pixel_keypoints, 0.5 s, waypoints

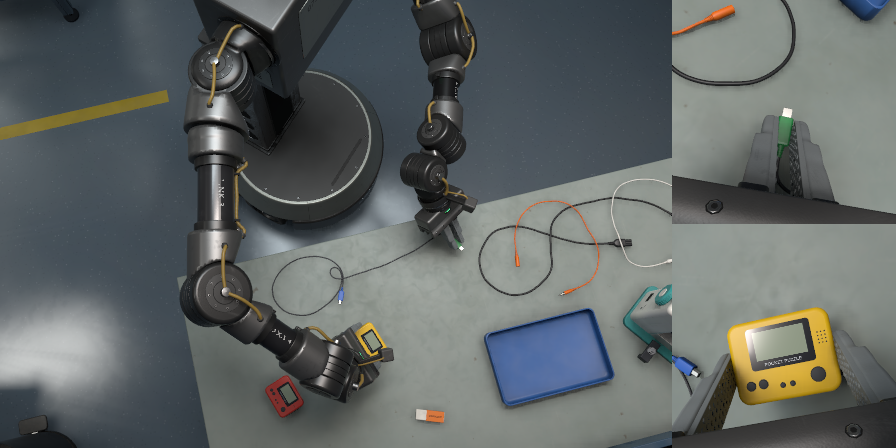R 66 258 1357, 33 -13 93, 53 84 -7, 74. L 266 37 1406, 42 68 60, -71 66 -24, 11. Camera 1436, 0 -22 -98

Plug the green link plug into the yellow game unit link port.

R545681492552610476566661497 L602445491616517478620509481
